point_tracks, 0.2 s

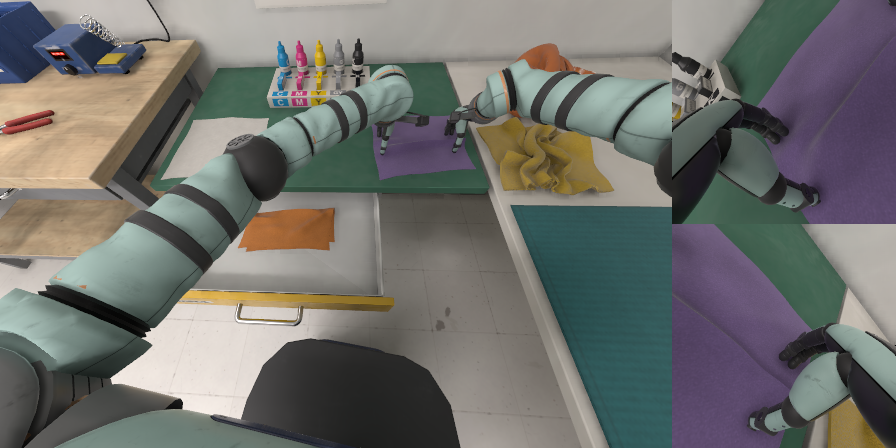R 316 -230 611, 4 55 83, 5 -84 55, 60, tips 13 3 105, 18 75 105, 3 76 105. L 129 -226 619, 4 55 84, -10 83 -54, 61, tips 13 -3 104, 18 -76 105, 4 -76 105. Base. Head 10 46. Camera 1244, -4 -50 -87
0: (471.4, 93.3, 0.511)
1: (454.4, 148.3, 0.589)
2: (447.5, 129.9, 0.633)
3: (0.013, 0.003, 0.105)
4: (0.018, 0.075, 0.105)
5: (0.003, 0.076, 0.105)
10: (388.6, 96.8, 0.518)
11: (381.8, 150.7, 0.597)
12: (381.4, 132.1, 0.641)
13: (0.013, -0.003, 0.104)
14: (0.018, -0.076, 0.105)
15: (0.004, -0.076, 0.105)
base: (0.000, 0.000, 0.000)
head: (0.175, 0.802)

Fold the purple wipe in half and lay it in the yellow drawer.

0: (471.0, 95.2, 0.513)
1: (454.2, 149.9, 0.590)
2: (447.3, 131.5, 0.635)
10: (388.7, 98.4, 0.520)
11: (381.9, 152.0, 0.598)
12: (381.5, 133.9, 0.642)
13: (0.013, -0.004, 0.104)
14: (0.018, -0.075, 0.105)
15: (0.003, -0.075, 0.106)
